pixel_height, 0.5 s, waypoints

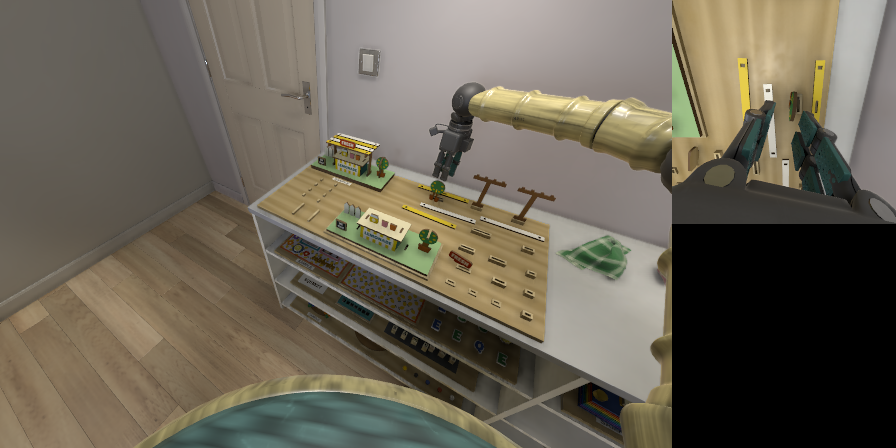R 370 476 751, 0 100 -1, 76 1 65, 34. Base. Head 9 44. Camera 630, 0 70 72, 100 0 0

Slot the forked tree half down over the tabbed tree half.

R442173133501480499500 B500500500 E500500
